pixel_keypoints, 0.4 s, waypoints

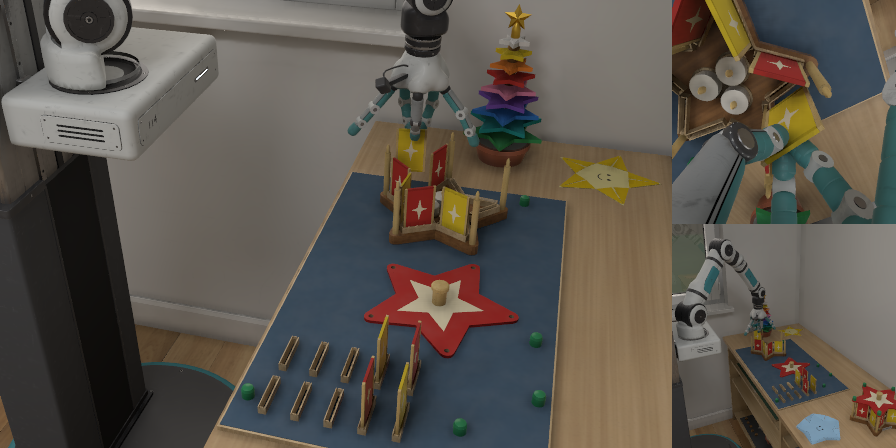R 140 -165 1430, -2 82 57, 13 -56 82, 4, tips 0 -8 147, 107 -35 135, 7 8 149, -6 9 147, -101 -33 138. Base. Camera 1561, 0 -84 -54

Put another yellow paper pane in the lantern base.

R581300517576395518576388515t500505497i500500500m497496497r504497497l500500500 B500500500
